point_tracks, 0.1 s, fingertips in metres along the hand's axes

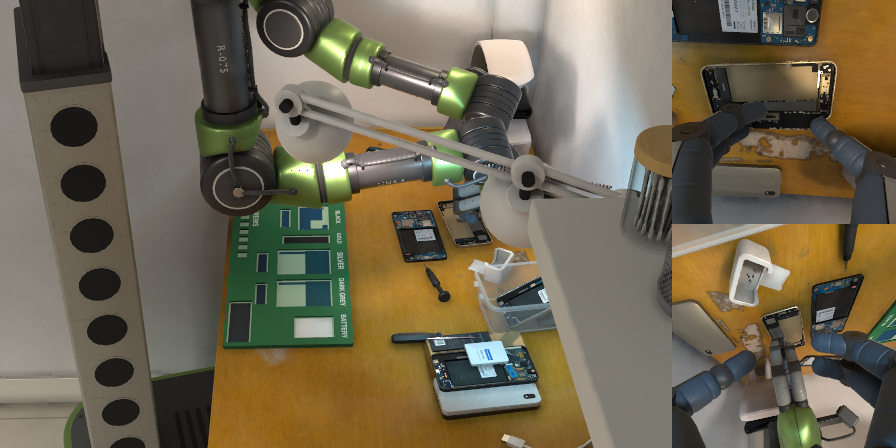R 245 -12 1650, -14 38 92, -99 -8 -12, 44, tips 0 -31 129, 12 29 131, -12 30 131. L 237 -46 1792, -1 81 59, -6 -59 80, 48, tips 0 33 145, 12 -24 145, -12 -39 147. Base. Camera 1054, 0 -81 -58
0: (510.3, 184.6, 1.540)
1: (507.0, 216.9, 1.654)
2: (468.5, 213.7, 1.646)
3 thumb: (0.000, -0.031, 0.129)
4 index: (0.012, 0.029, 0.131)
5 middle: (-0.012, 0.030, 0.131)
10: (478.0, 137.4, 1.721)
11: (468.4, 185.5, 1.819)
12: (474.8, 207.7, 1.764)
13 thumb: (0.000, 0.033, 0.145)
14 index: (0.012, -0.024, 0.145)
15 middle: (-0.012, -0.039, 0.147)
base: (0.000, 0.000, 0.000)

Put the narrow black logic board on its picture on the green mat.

0: (510.4, 184.7, 1.540)
1: (507.2, 217.0, 1.654)
2: (468.5, 213.7, 1.646)
4 index: (0.012, 0.030, 0.130)
5 middle: (-0.012, 0.030, 0.130)
10: (477.9, 137.1, 1.721)
11: (469.1, 187.5, 1.813)
12: (474.1, 205.0, 1.770)
13 thumb: (0.000, 0.025, 0.144)
14 index: (0.012, -0.024, 0.146)
15 middle: (-0.012, -0.028, 0.145)
